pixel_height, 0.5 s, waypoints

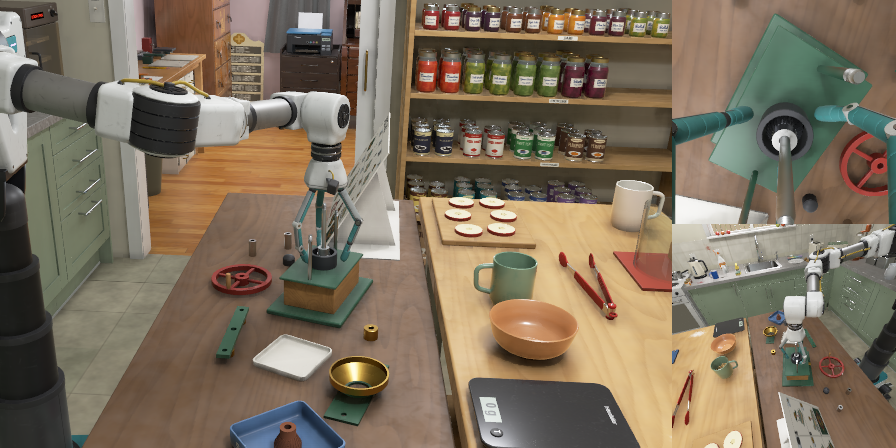R -8 592 1339, 0 100 0, -94 0 33, 72, tips 0 -42 199, 37 21 199, -36 21 199. Base. Camera 700, 1 37 93, 100 -3 0

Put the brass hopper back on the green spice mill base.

R324211197500500500524t500486500i512506500m487507500 B500500500
